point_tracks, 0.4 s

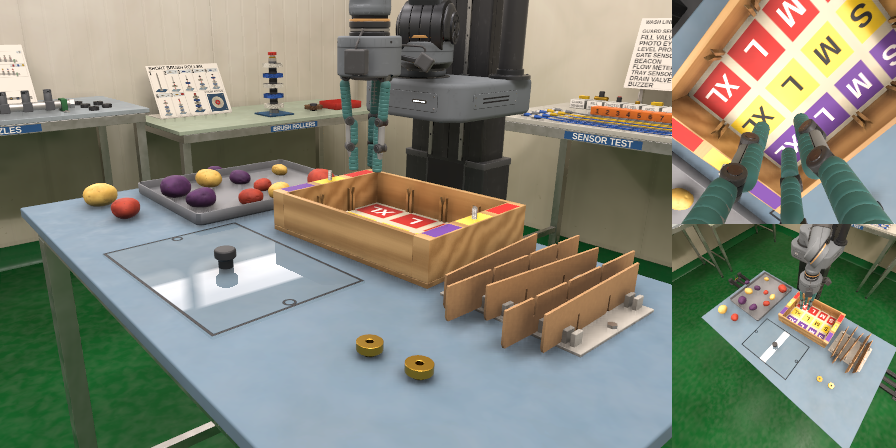R 52 -104 972, 0 95 31, 62 24 -74, 31. Base. Camera 336, 0 -95 -32
0: (367.8, 86.3, 0.934)
1: (356.7, 157.9, 0.991)
2: (377.1, 162.9, 0.953)
base: (0.000, 0.000, 0.000)

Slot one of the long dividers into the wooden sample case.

0: (367.5, 86.4, 0.934)
1: (356.4, 158.0, 0.991)
2: (376.8, 163.0, 0.953)
base: (0.001, 0.120, 0.003)
